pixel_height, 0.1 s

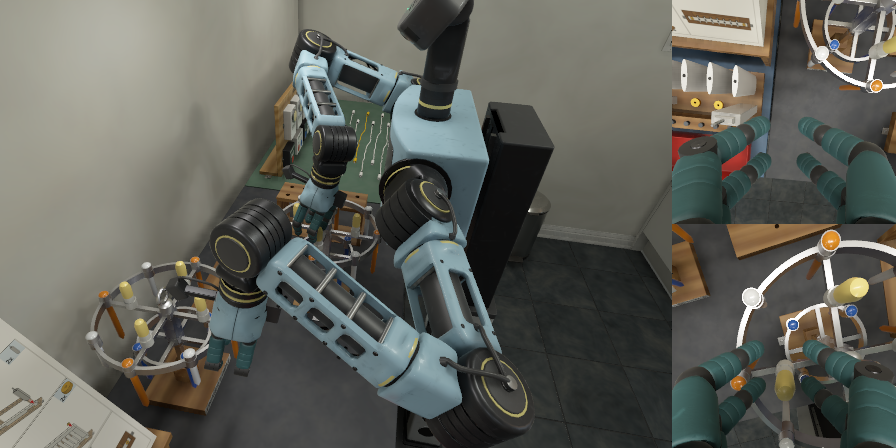R -30 565 709, -19 98 8, 42 0 91, 31, tips 19 -24 131, 19 23 131, -19 24 131, -19 -25 131. L -122 503 344, -20 98 2, 7 -1 100, 23, tips 18 19 131, 19 -19 131, -19 -19 131, -19 20 131. Base. Camera 854, 3 61 79, 100 -4 0

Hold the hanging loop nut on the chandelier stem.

R310226290500500500501t500499500i500501500m500502500r500500500 L234350351500500500498t500498500i500502500m500502500r500498500 B500500500
